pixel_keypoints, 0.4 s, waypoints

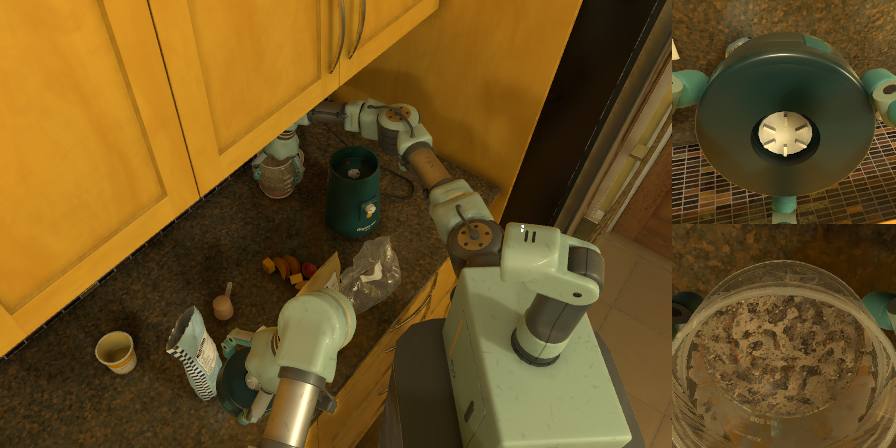R -159 -150 1534, -20 53 83, 85 -33 41, 102, tips 0 -59 147, 50 28 147, -53 30 147. L -122 237 867, -42 49 76, -17 78 -60, 97, tips 0 57 147, 48 -28 146, -49 -28 146. Base. Camera 2105, 1 -62 -78

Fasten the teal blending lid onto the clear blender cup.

R445370493422422496458404492t500528497i461478491m540480493 L447693498411779504428684494t499470497i462520490m538523490 B500500500
